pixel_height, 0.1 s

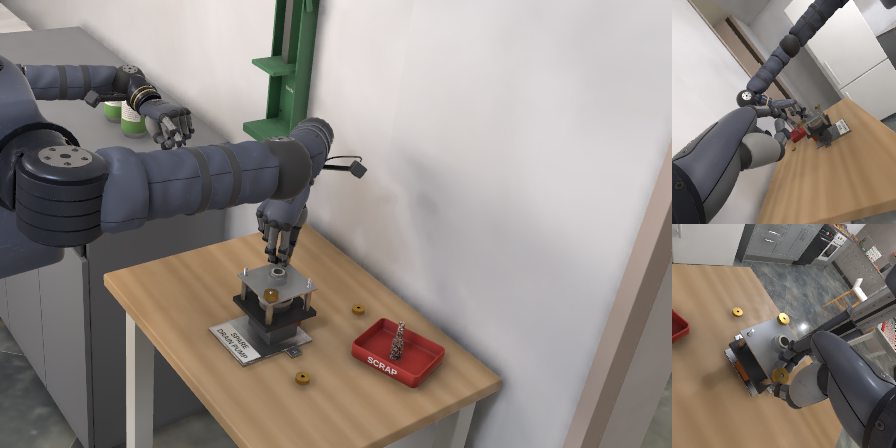R 6 823 1297, 0 100 0, -42 0 -91, 17, tips 14 31 124, 24 62 125, 6 64 125, -10 43 56, -22 42 51. L -231 758 1515, 43 77 -47, -52 64 57, 0, tips 32 -78 95, 29 -109 121, 6 -40 64, -10 -38 59, -22 -37 55. Camera 958, 6 50 86, 99 -12 0

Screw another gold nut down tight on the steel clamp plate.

R283254134501551500485t502519494i499491497m499490496r500499500l501499501 L175156200t500499499i500499501m500500500r500500500l500500500
